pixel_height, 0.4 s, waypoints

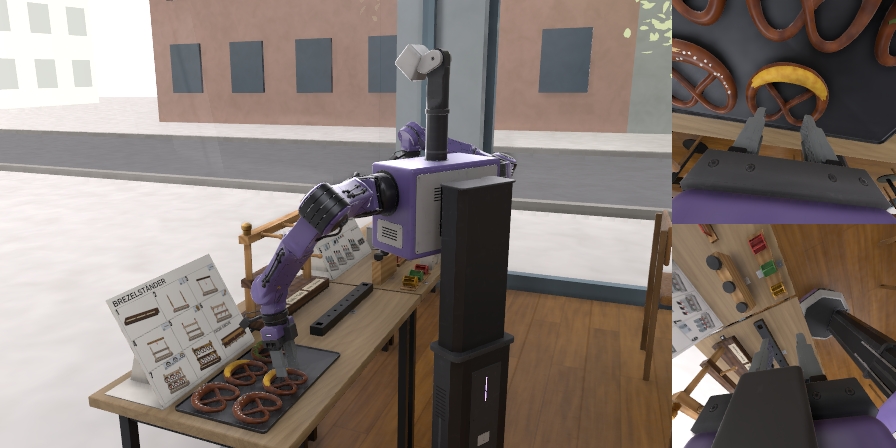R 261 419 2112, 0 100 0, 79 0 -61, 35. L -137 736 1418, 19 98 -9, 41 0 91, 50. Base. Camera 792, 0 24 97, 100 1 0

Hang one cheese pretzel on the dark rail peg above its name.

R409192373 L289379020 B500500500
